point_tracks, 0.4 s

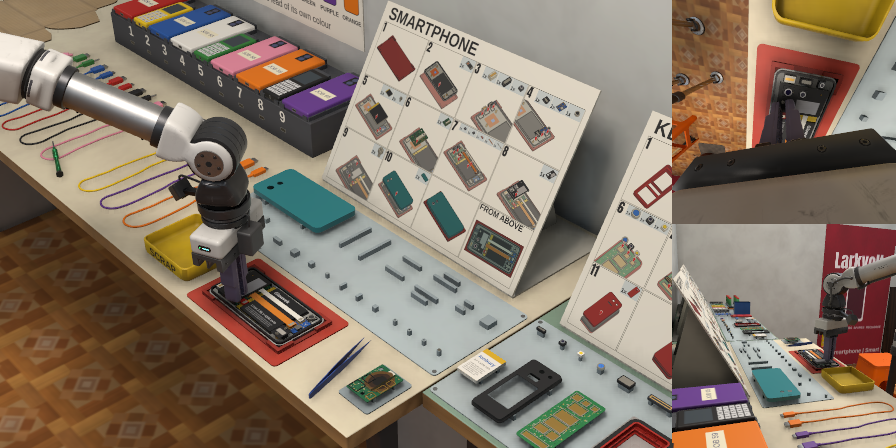R -137 89 1534, 6 82 57, 45 -53 72, 7. Camera 949, -5 -83 -56
0: (225.1, 215.9, 1.465)
1: (230.0, 293.6, 1.524)
2: (240.1, 282.3, 1.544)

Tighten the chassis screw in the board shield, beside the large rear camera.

0: (226.6, 216.2, 1.469)
1: (233.7, 294.4, 1.526)
2: (238.2, 281.5, 1.549)
